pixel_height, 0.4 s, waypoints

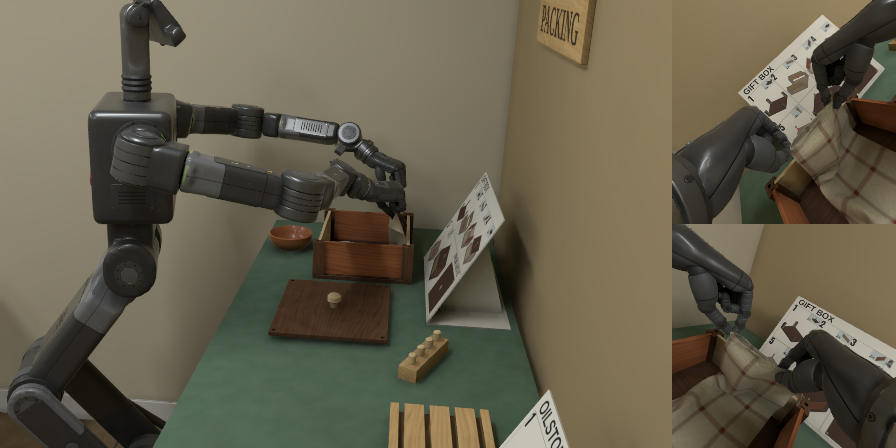R 176 601 1876, 34 87 35, 88 -43 21, 0, tips 14 40 125, 18 52 126, 6 46 63, -10 43 56, -22 42 51. L 186 591 1994, 28 94 -21, -81 35 47, 0, tips 12 -41 123, 17 -51 124, 6 -45 63, -10 -43 56, -22 -42 51. Base. Camera 766, 1 32 95, 100 -3 0

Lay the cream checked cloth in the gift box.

R379227124490491512500t503518493i502483493m500500500r500500500l501499501 L380210135509507511500t505488495i502511495m500500500r500500500l501502501 B500500500
